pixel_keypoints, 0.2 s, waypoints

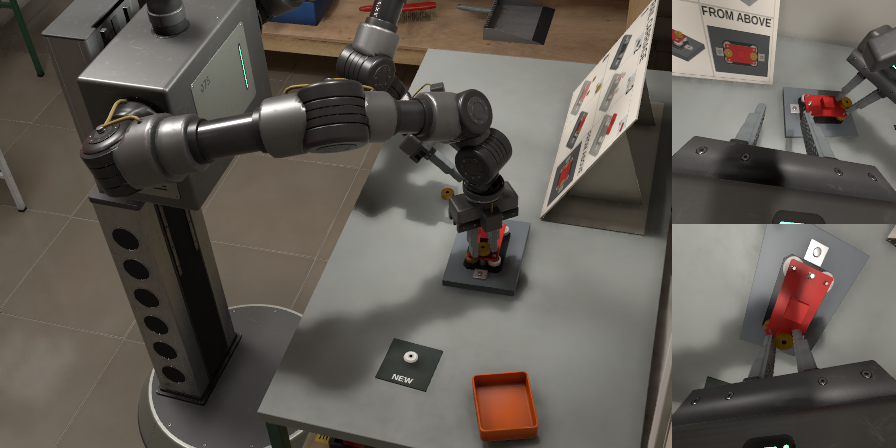R 263 40 1688, 10 73 68, 95 -27 15, 25. L 242 -110 1776, 77 64 7, -47 64 -61, 50. Base. Camera 1268, -10 -73 -68

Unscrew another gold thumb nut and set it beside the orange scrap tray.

R645455500636538497653523502 L579350500 B500500500
